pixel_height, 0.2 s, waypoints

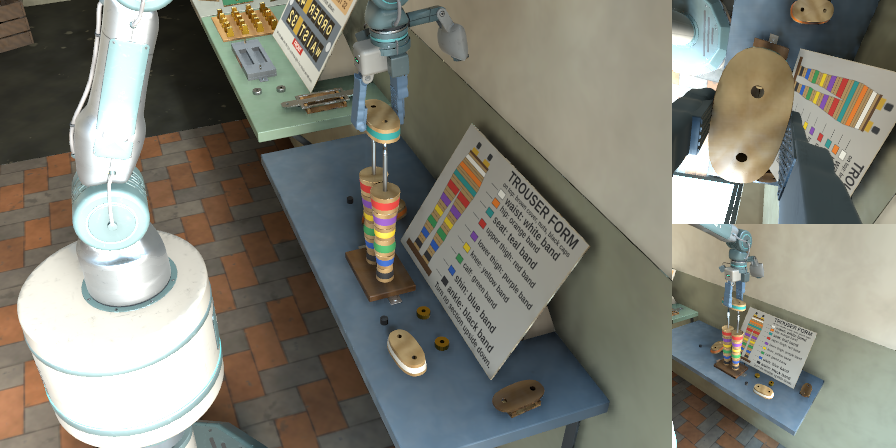R 81 677 1206, 7 100 2, 95 -8 31, 58. Base. Camera 1041, -2 60 80, 100 4 0

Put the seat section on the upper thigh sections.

R393119356500500500491
